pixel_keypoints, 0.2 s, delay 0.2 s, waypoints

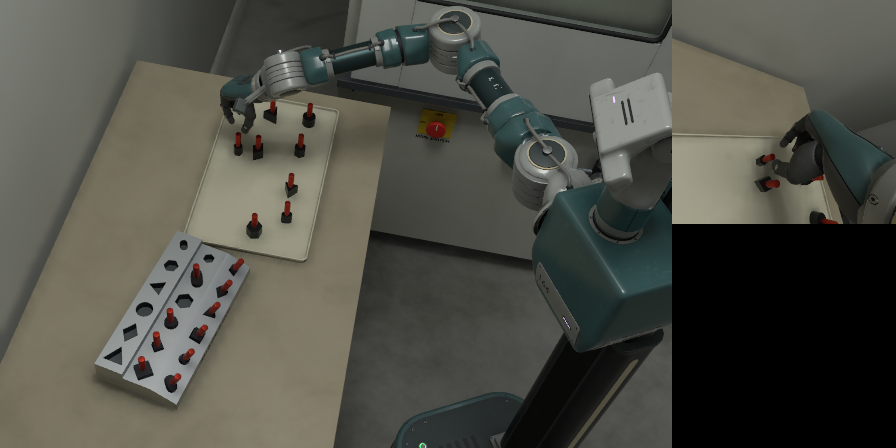R -202 -208 1808, -10 61 79, -76 -55 34, 11, tips 15 28 125, 15 66 126, 7 43 74, -10 40 66, -21 39 60. Base. Camera 2213, 10 -61 -79

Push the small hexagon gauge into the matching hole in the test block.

R403288503406356504398348502t500500500i500500500m500500500r500500499l500500500 B499500500
